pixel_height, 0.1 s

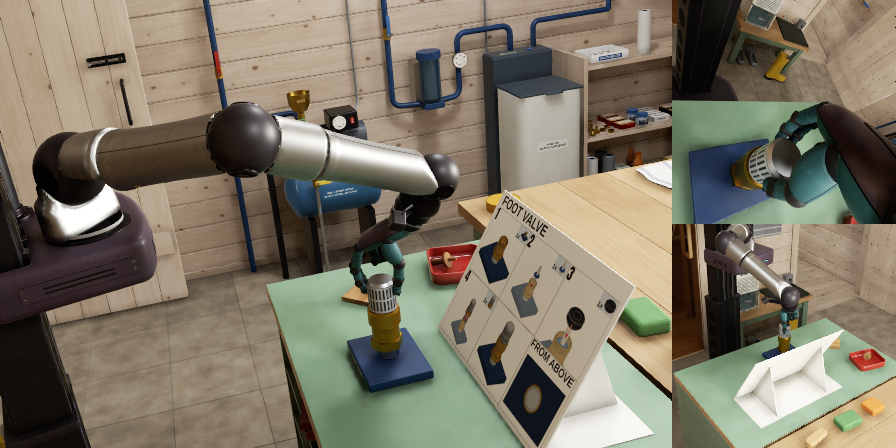R 3 641 1220, 0 100 0, -89 0 46, 43, tips 16 15 125, 24 73 126, 6 74 125, -10 43 56, -22 42 51. Camera 805, -5 39 92, 99 12 0

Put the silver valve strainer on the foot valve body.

R379285163500478500506t498496500i499504500m500504500r500500500l501499501
